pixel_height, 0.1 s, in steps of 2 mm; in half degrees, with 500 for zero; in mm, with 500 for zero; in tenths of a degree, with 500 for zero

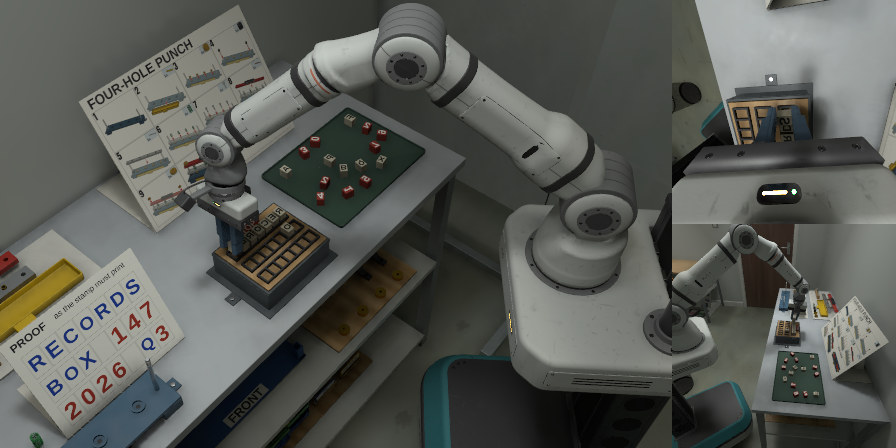R -185 1090 902, -1 98 -18, -77 11 63, 21. Base. Camera 1948, 1 75 66, 100 -1 0

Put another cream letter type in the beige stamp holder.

R230244428500500500479 B500500500
